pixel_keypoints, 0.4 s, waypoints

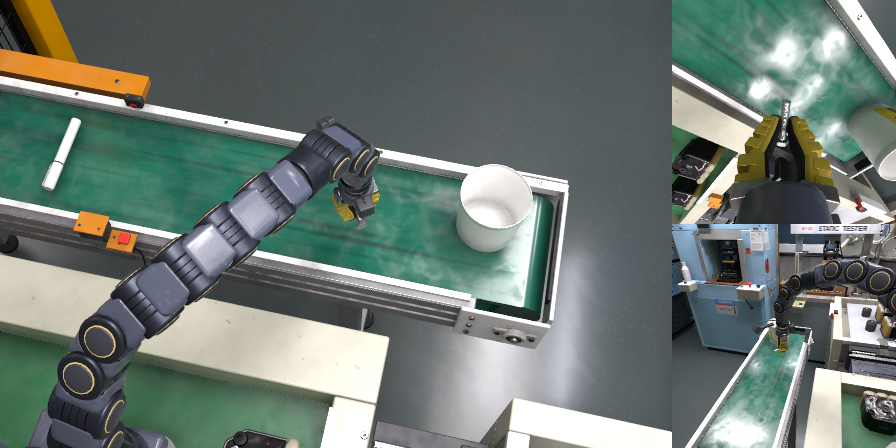R 30 -24 1272, 3 38 93, 94 -32 10, 4. Camera 1252, 0 -43 -90

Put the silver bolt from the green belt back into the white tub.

R577402459575445468588445464
